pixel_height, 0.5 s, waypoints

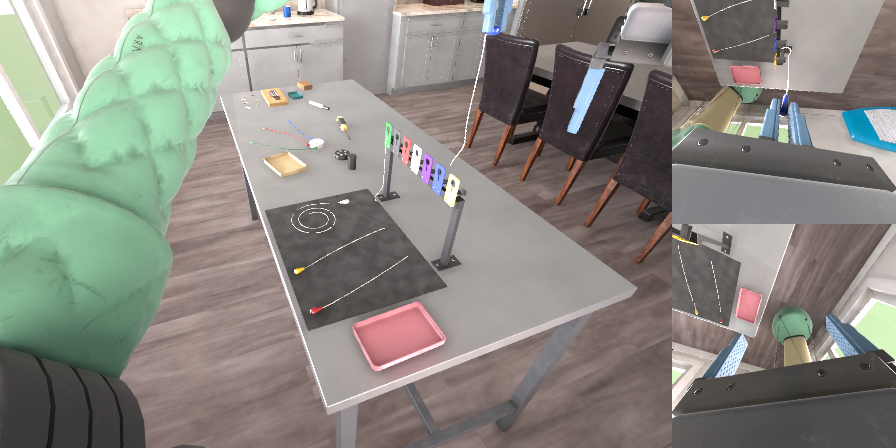R 340 169 377, 0 100 0, 84 0 -54, 110. L 280 114 706, 3 99 -17, 98 0 18, 12. Camera 656, 0 62 78, 100 1 0

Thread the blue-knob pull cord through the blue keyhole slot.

R636131487500500500500 L493024542500500500496
